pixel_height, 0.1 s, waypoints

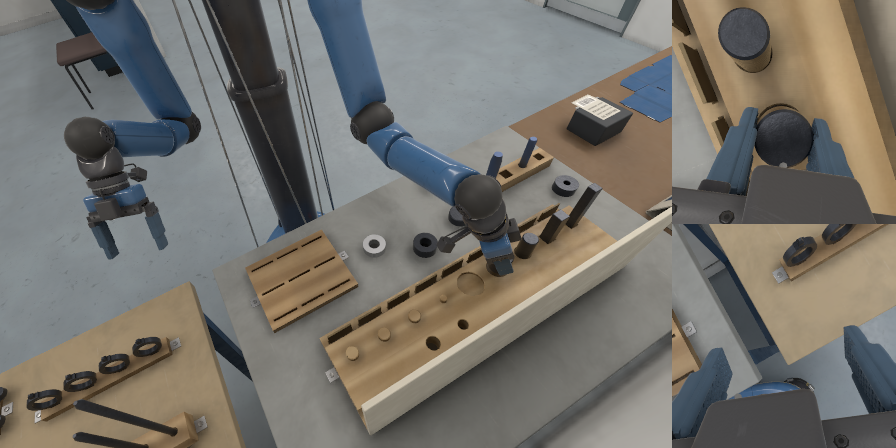R -474 555 404, 7 87 -49, -99 0 -15, 94. L 281 672 397, 40 91 -1, -3 0 -100, 42. Base. Camera 760, -9 79 61, 99 11 0

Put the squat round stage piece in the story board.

R136246204500500500500 L500258086500500500490 B500500500
